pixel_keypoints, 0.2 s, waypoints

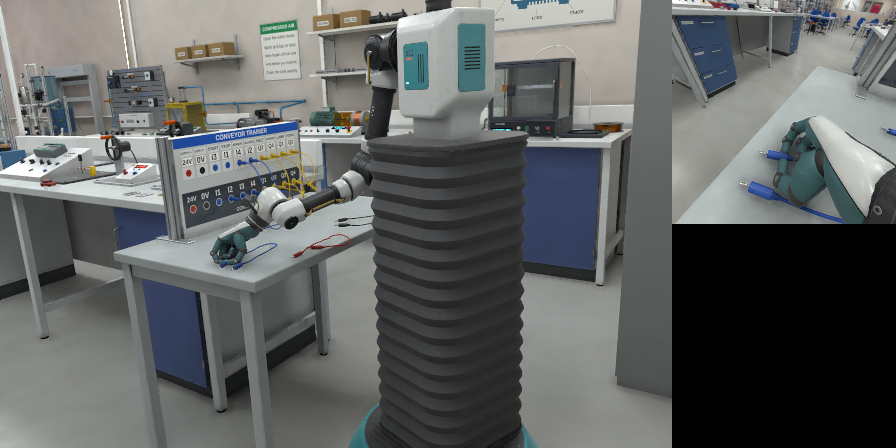R -305 120 1559, -15 97 -21, -91 -5 42, 0, tips 18 36 105, 22 57 108, 6 44 67, -10 40 60, -21 40 54. Base. Camera 1256, -6 -97 -25

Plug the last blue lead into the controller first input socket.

R398502500395565499386564501t501511495i499489494m500501496r499502496l500502497 B500500500
